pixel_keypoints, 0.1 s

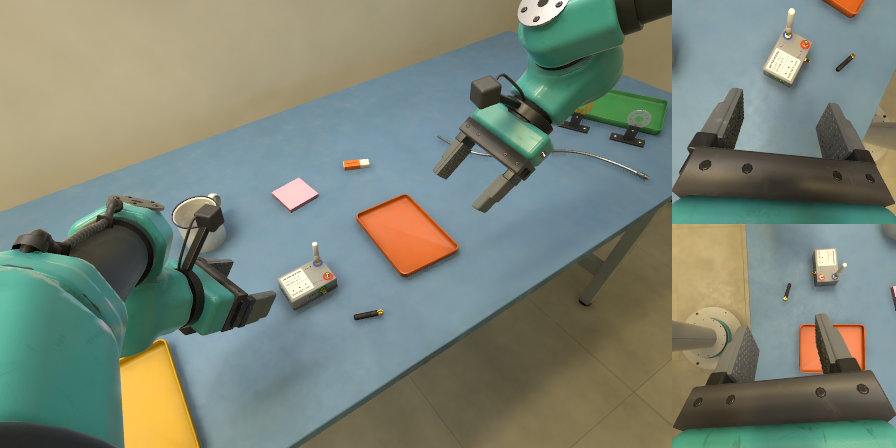R 170 -52 525, -59 74 33, -58 -67 47, 61. L -133 90 562, 46 3 89, 78 46 -43, 78. Camera 599, -6 -69 -73

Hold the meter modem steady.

R662332523626473531583424519 L341600581434613545396557556
